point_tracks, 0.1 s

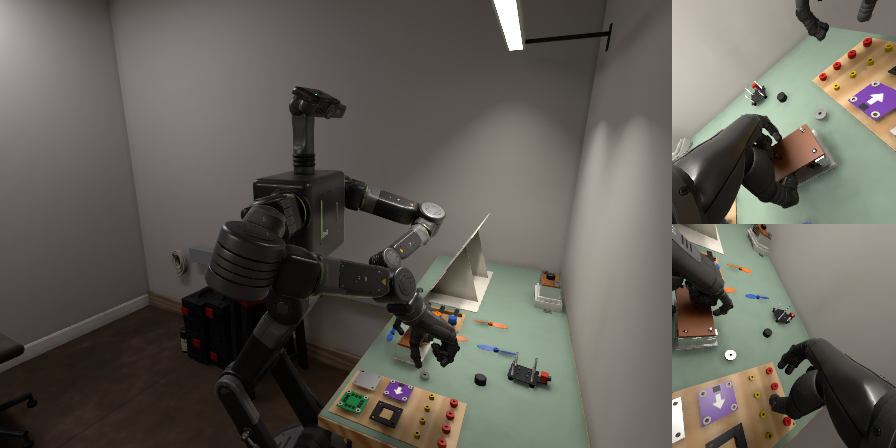R 206 297 787, 0 97 25, 97 -6 23, 39, tips 15 20 124, 24 75 125, 6 74 125, -10 40 66, -21 39 60. L 216 316 1004, -2 97 23, -86 -14 49, 37, tips 15 -12 114, 15 -83 115, 6 -44 66, -10 -42 58, -22 -41 53. Base. Camera 1463, 0 -97 -25
0: (433.3, 309.5, 0.756)
1: (416.9, 361.3, 0.780)
2: (441.8, 357.4, 0.793)
3: (0.015, 0.020, 0.124)
4: (0.024, 0.075, 0.125)
5: (0.006, 0.074, 0.125)
6: (-0.010, 0.040, 0.066)
7: (-0.021, 0.039, 0.060)
10: (416.0, 296.5, 0.976)
11: (403.0, 333.5, 1.018)
12: (422.7, 339.4, 0.990)
13: (0.015, -0.012, 0.114)
14: (0.015, -0.083, 0.115)
15: (0.006, -0.044, 0.066)
16: (-0.010, -0.042, 0.058)
17: (-0.022, -0.041, 0.053)
base: (0.000, 0.000, 0.000)

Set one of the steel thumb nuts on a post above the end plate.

0: (433.3, 309.5, 0.756)
1: (417.7, 361.2, 0.780)
2: (441.1, 357.5, 0.793)
3: (0.015, 0.021, 0.124)
4: (0.024, 0.072, 0.125)
5: (0.006, 0.072, 0.125)
7: (-0.021, 0.040, 0.059)
10: (416.0, 296.5, 0.976)
11: (403.0, 333.4, 1.018)
12: (422.9, 339.4, 0.990)
14: (0.016, -0.083, 0.115)
15: (0.006, -0.044, 0.072)
16: (-0.010, -0.040, 0.064)
17: (-0.021, -0.040, 0.058)
